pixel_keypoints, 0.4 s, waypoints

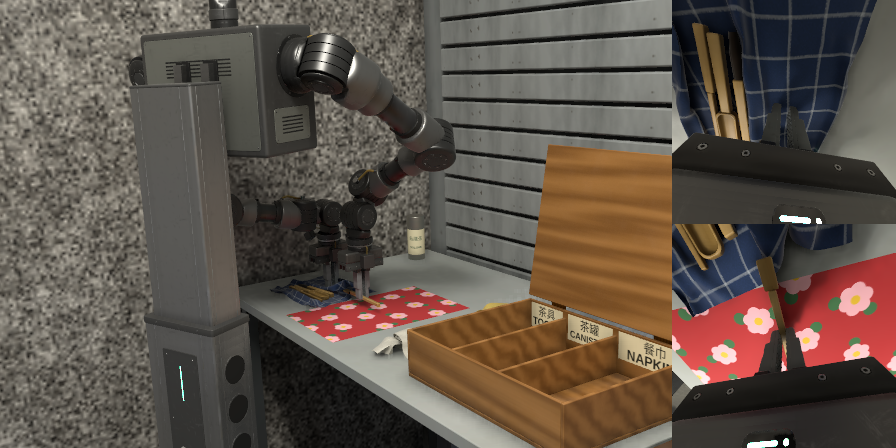R 69 182 2044, 6 98 21, 87 -15 47, 8. L -12 171 2219, 6 98 21, 87 -15 47, 10. Base. Camera 639, -6 -98 -21

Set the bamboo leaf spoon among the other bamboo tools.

R523536500521604501529601499 L498526507 B500500500
